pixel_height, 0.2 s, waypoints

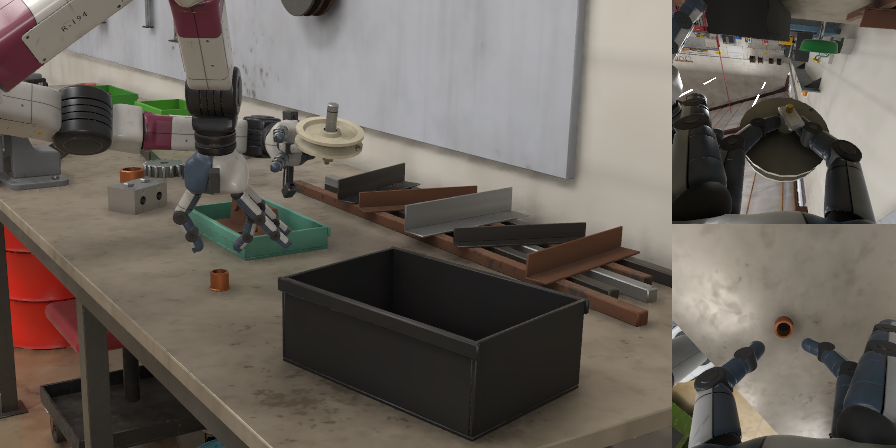R -173 392 1411, -1 99 16, 100 0 7, 43, tips 0 -32 144, 23 100 132, 0 28 146, -23 100 132. L -17 275 1556, 50 -6 -86, 87 1 50, 11, tips 0 18 144, 23 -89 140, 0 -10 145, -23 -82 144. Camera 470, 0 25 97, 100 -1 0

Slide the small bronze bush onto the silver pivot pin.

R219253056500500500497t500502500i500503498m500499501r500504497 L323147195500500500490t500478490i500499500m500535476r500500500
